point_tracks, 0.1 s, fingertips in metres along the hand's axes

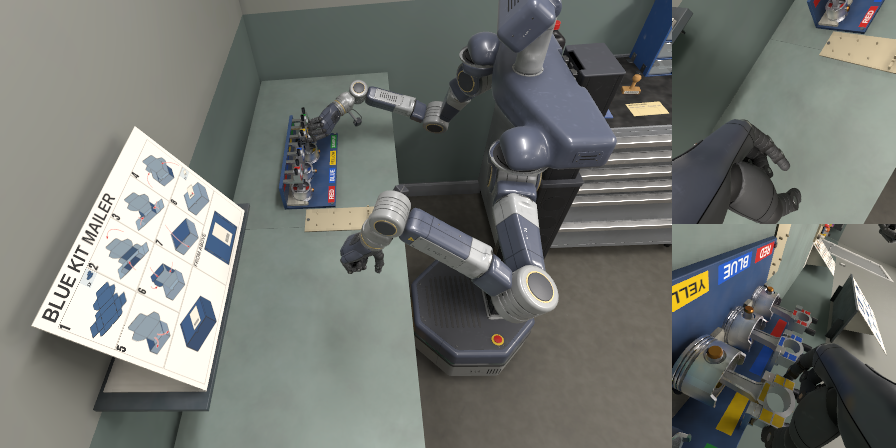R -108 -322 1509, -92 24 29, 0 77 -64, 34, tips 15 13 125, 15 80 125, 6 44 68, -10 40 60, -21 39 54. L 79 100 994, 32 69 65, 84 11 -53, 12, tips 15 -27 124, 15 -65 125, 7 -43 74, -10 -40 66, -22 -39 60. Base. Camera 1074, -9 -63 -77
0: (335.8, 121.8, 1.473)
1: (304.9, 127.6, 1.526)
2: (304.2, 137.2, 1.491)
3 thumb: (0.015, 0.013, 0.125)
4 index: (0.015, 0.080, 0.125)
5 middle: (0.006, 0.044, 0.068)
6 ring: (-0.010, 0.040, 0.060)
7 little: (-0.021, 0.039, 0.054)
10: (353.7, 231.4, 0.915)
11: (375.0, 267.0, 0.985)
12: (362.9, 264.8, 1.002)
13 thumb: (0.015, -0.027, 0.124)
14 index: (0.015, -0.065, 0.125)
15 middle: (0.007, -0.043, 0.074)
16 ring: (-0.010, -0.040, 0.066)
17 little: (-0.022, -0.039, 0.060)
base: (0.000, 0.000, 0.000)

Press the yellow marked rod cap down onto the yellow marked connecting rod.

0: (335.5, 121.7, 1.473)
1: (304.5, 128.6, 1.520)
2: (303.9, 135.4, 1.495)
3 thumb: (0.017, 0.040, 0.120)
4 index: (0.018, 0.052, 0.119)
5 middle: (0.006, 0.044, 0.065)
6 ring: (-0.010, 0.040, 0.059)
7 little: (-0.020, 0.039, 0.053)
10: (353.6, 231.2, 0.916)
11: (374.8, 266.9, 0.985)
12: (362.9, 264.7, 1.002)
14 index: (0.015, -0.066, 0.125)
15 middle: (0.006, -0.043, 0.074)
17 little: (-0.021, -0.039, 0.060)
